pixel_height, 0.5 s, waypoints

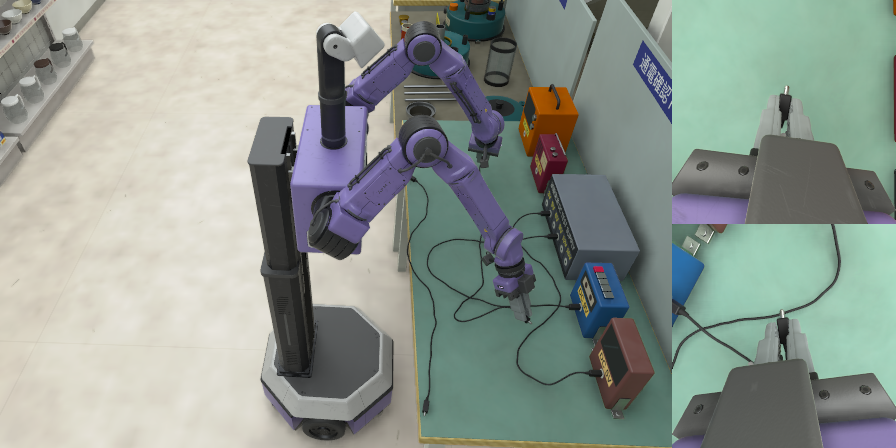R 440 1127 782, 32 86 -39, -77 0 -63, 12. L 460 1133 1406, 16 91 39, 93 0 -37, 12. Base. Camera 1204, -2 71 70, 100 2 0

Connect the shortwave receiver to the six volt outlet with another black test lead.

R526262075501448500488 L499159074501572500488 B500500500
